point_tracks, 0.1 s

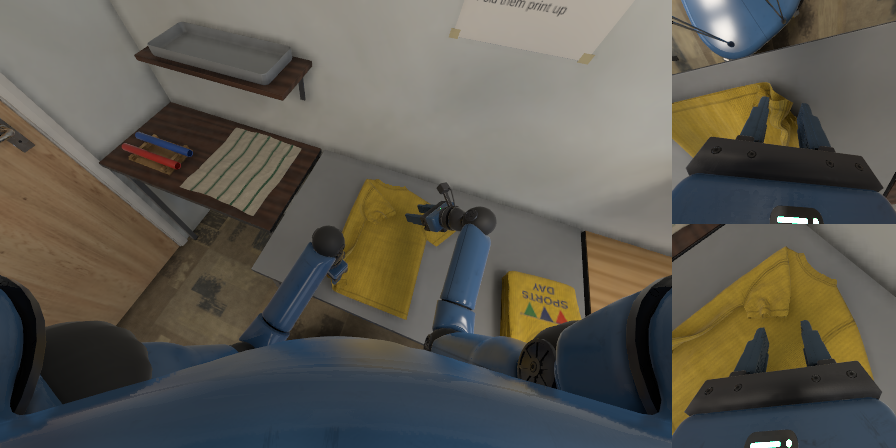R 261 -35 845, -43 -13 89, 79 -53 31, 47. L -17 153 792, 0 50 86, -70 -62 36, 41. Base. Head 0 60. Camera 821, 0 -50 -87
0: (444.5, 216.2, 0.738)
1: (407.6, 217.6, 0.835)
2: (421.7, 207.0, 0.856)
10: (328.5, 257.8, 0.688)
11: (322.5, 266.1, 0.803)
12: (336.4, 279.8, 0.781)
base: (0.000, 0.000, 0.000)
head: (0.000, 1.047)

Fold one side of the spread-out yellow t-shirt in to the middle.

10: (328.9, 258.7, 0.696)
11: (323.1, 266.7, 0.811)
12: (336.6, 280.5, 0.789)
